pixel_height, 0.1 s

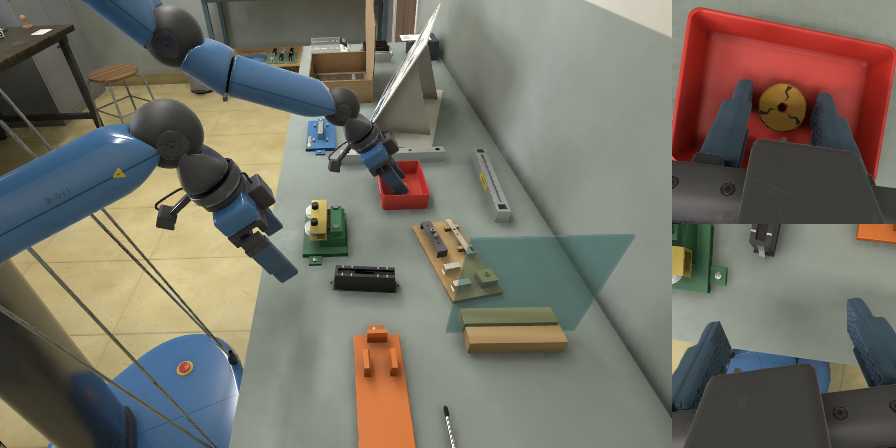R -101 402 436, 42 90 13, 30 0 -95, 94. L 124 513 762, 56 83 0, 1 0 -100, 48. Base. Camera 538, -2 64 77, 100 4 0

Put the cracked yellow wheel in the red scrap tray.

R277246136 L398179032 B500500500
